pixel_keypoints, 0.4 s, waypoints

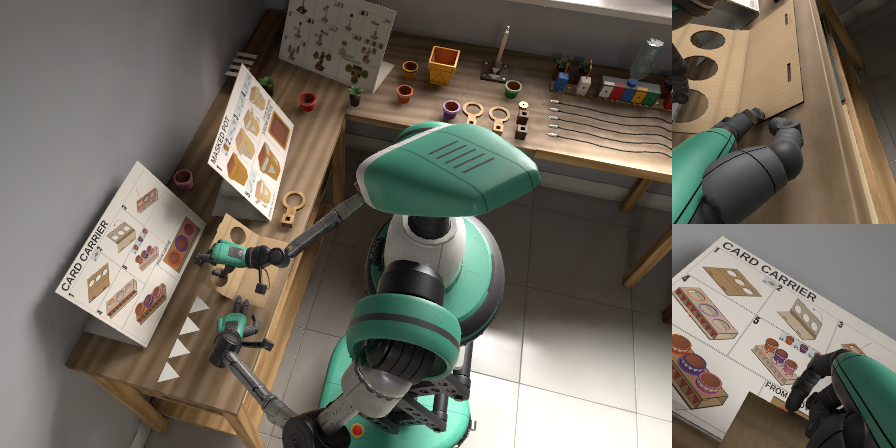R -368 127 1498, -72 40 57, -69 -52 -51, 21, tips 17 22 108, 18 71 109, 6 45 63, -10 44 56, -22 42 51. L -261 314 1488, -2 52 85, 6 85 -52, 47, tips 52 -87 76, 27 -142 99, 5 -155 100, -10 -38 59, -21 -38 55. Base. Camera 2153, 0 -56 -83

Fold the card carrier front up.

R400544495376569491368563495t497516493i503481491m500500501r500499501l500500500 L401643511407685508408660504t500500500i496514512m493515515r500500500l501501500
